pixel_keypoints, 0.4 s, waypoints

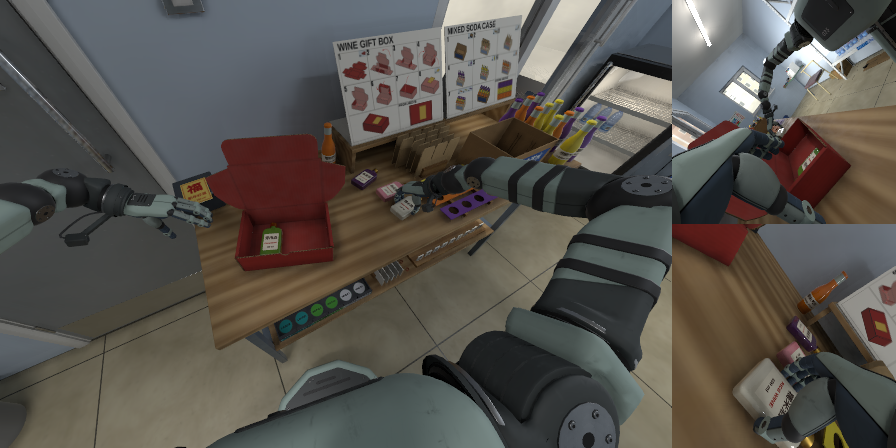R 230 -59 738, -1 61 79, -61 -63 48, 53, tips 13 7 104, 18 73 105, 3 73 105, -10 73 102. L -336 11 513, 34 54 77, -93 30 21, 81, tips 13 11 103, 18 -89 104, 3 -90 105, -10 -90 102. Base. Camera 1366, 0 -62 -79

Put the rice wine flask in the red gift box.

R580423441577475455562461444t502541488i500476497m500485498r501493499 L300456501t500500500i500500500m500500500r500500500 B500500500
